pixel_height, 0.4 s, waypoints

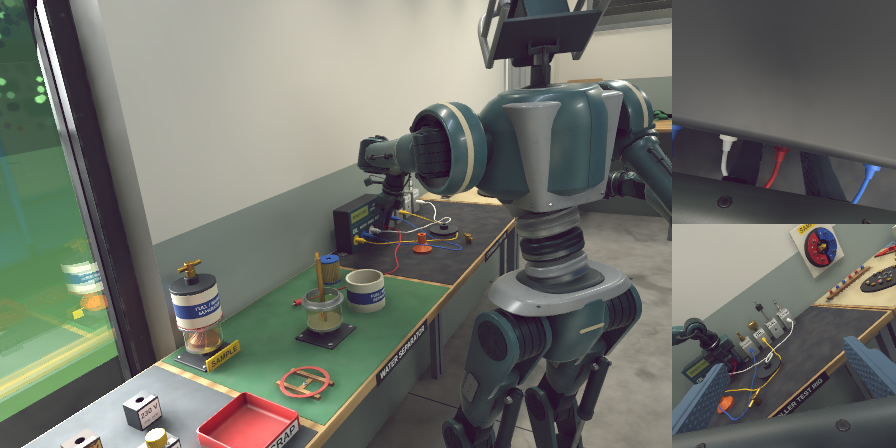R 636 378 1380, -58 7 81, 78 34 53, 110. L 108 520 1562, -27 95 18, 55 0 83, 32. Base. Camera 567, -3 31 95, 100 10 0

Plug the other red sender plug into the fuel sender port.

R568180188 L385218066 B500500500
